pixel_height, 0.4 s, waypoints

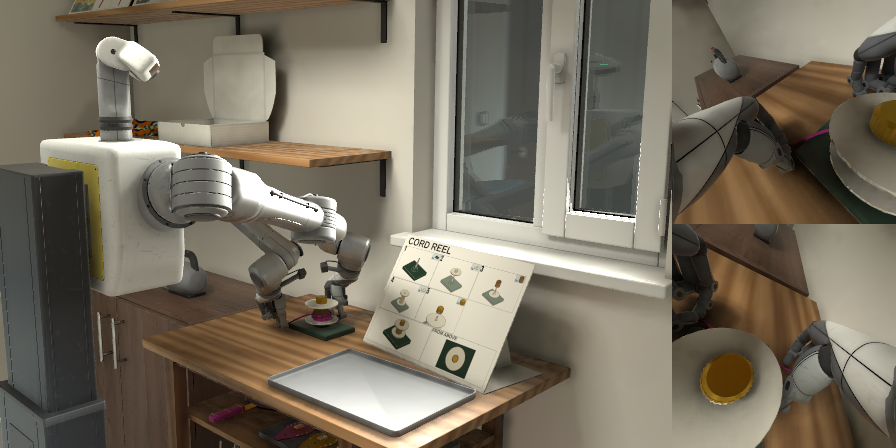R -4 662 2067, 1 100 -10, -36 9 93, 17, tips 16 27 122, 18 74 124, 7 47 80, -11 43 71. L -149 668 2015, 26 96 14, 38 3 -92, 0, tips 19 -46 123, 19 -58 124, 7 -47 73, -11 -44 65. Base. Camera 673, 0 19 98, 100 1 0

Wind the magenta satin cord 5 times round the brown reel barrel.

R335317012500501500499t500500500i500500500m500499500r500500500 L281320019t502492496i502508496m500499495r500498496 B500500500
